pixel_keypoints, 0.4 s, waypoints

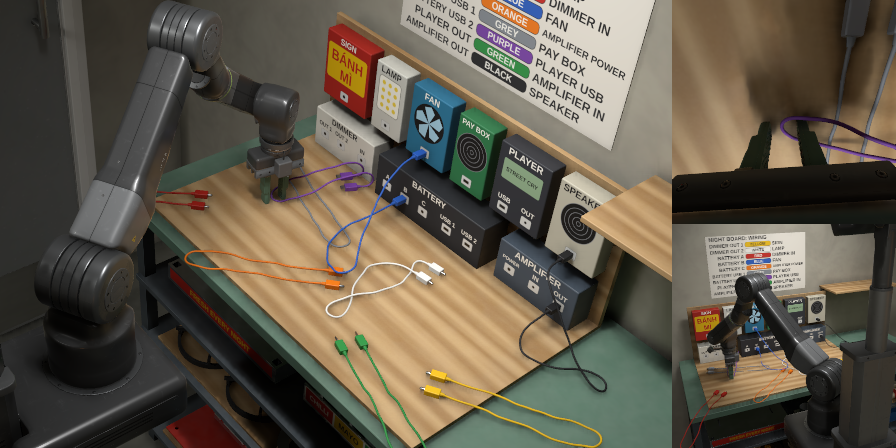R -132 -62 2185, -8 78 63, 86 -26 43, 28. Base. Camera 1357, 7 -78 -63

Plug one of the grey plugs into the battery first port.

R440386500433456503441453497 B500500500
